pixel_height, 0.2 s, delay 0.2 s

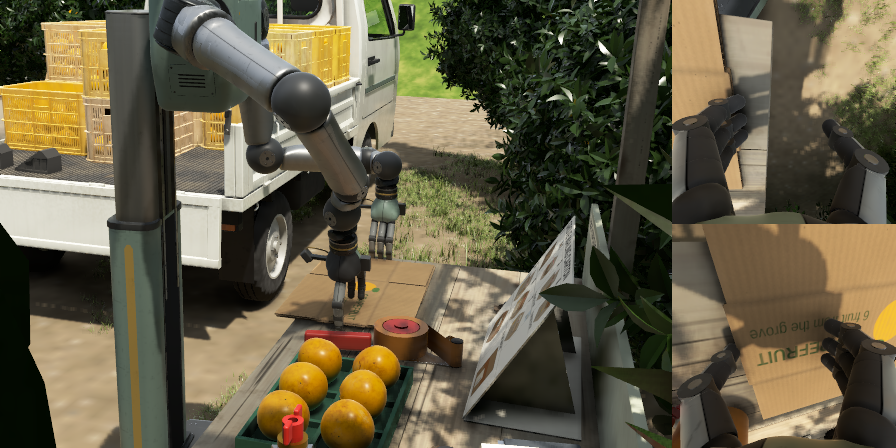R 38 652 1598, 6 97 23, 24 -24 94, 96, tips 0 -61 144, 23 53 147, 0 53 147, -23 53 147. L 150 663 2047, 1 100 4, 23 -5 97, 89, tips 0 55 144, 23 -52 147, 0 -52 147, -23 -52 147. Base. Camera 683, 1 28 96, 100 -3 0

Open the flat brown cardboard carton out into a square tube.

R345305030502500500483t500513501i500500500m500500500r500500500 L383246023496500481504t500500500i500497500m500496500r500498500 B500500500
